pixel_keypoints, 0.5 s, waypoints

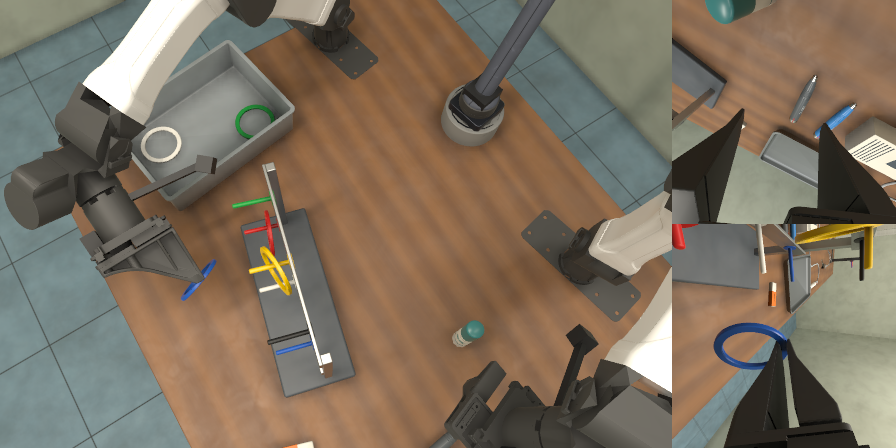R -183 65 710, 52 85 12, 32 -6 -94, 7. L 194 230 681, -39 32 86, 64 77 1, 75. Camera 845, 1 -34 -94

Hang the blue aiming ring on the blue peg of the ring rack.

R324558511391654474391651483
